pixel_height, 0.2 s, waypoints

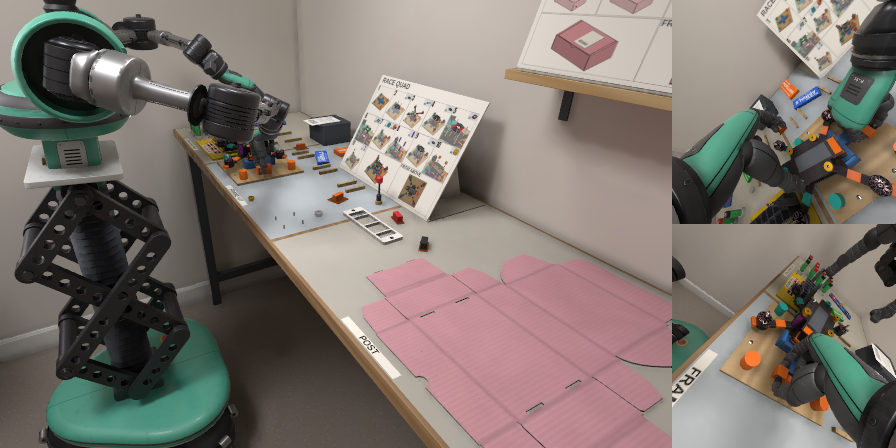R -225 464 1232, -1 100 1, -49 -1 87, 12, tips 15 28 124, 15 66 125, 7 44 69, -10 40 61, -21 40 56. L -273 334 1348, 3 99 12, -94 7 -32, 90, tips 15 5 125, 24 -99 125, 6 -99 126, -10 -40 66, -22 -39 59. Base. Camera 494, 0 47 88, 100 1 0

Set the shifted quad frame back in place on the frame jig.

R259166033500500500488t501508498i501492498m500500497r500500497l500500498 Lt500500500i500500501m500500500r500500500l500500500 B500500500
